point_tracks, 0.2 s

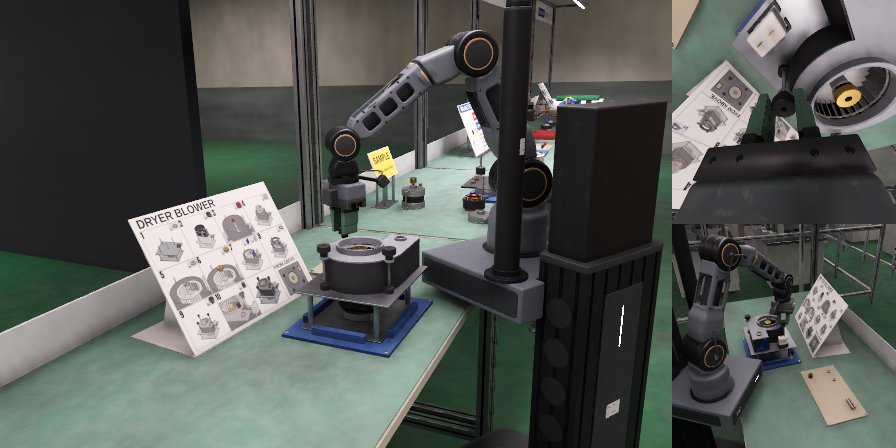R 19 6 1330, 3 96 26, 59 20 -79, 27. Base. Camera 550, -3 -96 -26
0: (342.2, 173.2, 1.298)
1: (337.5, 223.5, 1.348)
2: (349.8, 227.6, 1.312)
base: (0.000, 0.000, 0.000)

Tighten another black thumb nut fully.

0: (342.1, 172.4, 1.298)
1: (336.0, 222.2, 1.352)
2: (351.1, 227.3, 1.307)
